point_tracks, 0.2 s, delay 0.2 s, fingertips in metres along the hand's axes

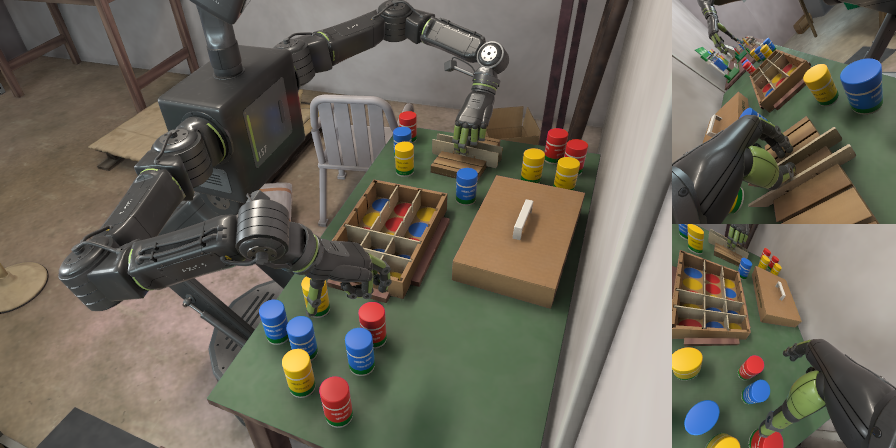R 16 113 855, 10 76 64, 91 -33 24, 96, tips 15 -12 123, 24 105 124, 6 106 125, -10 40 67, -22 39 60. L 326 -194 1371, 7 80 60, 53 -54 66, 13, tips 15 -33 124, 24 -61 125, 6 -61 125, -10 -40 66, -21 -39 59. Base. Camera 821, -10 -76 -65
0: (337.7, 238.3, 0.778)
1: (311.5, 308.3, 0.841)
2: (378.2, 281.4, 0.869)
3 thumb: (0.015, -0.012, 0.123)
4 index: (0.024, 0.105, 0.124)
5 middle: (0.006, 0.106, 0.125)
6 ring: (-0.010, 0.040, 0.067)
7 little: (-0.022, 0.039, 0.060)
10: (467.7, 101.8, 1.299)
11: (466.4, 143.2, 1.382)
12: (461.5, 149.0, 1.360)
13 thumb: (0.015, -0.033, 0.124)
14 index: (0.024, -0.061, 0.125)
15 middle: (0.006, -0.061, 0.125)
16 ring: (-0.010, -0.040, 0.066)
17 little: (-0.021, -0.039, 0.059)
base: (0.000, 0.000, 0.000)

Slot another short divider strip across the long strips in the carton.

4 index: (0.023, 0.106, 0.124)
7 little: (-0.021, 0.039, 0.060)
10: (467.3, 104.1, 1.303)
11: (466.1, 145.2, 1.386)
12: (461.2, 151.0, 1.364)
13 thumb: (0.015, -0.032, 0.124)
14 index: (0.023, -0.061, 0.125)
